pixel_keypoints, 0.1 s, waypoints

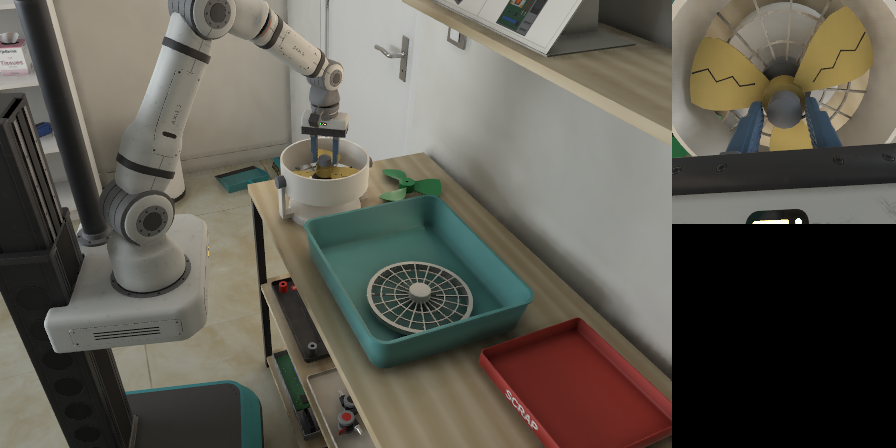R -28 -171 1452, -1 81 58, -98 -11 14, 41. Base. Camera 866, 2 -82 -58

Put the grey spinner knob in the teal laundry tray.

R488336500495406491482394508 B501500500
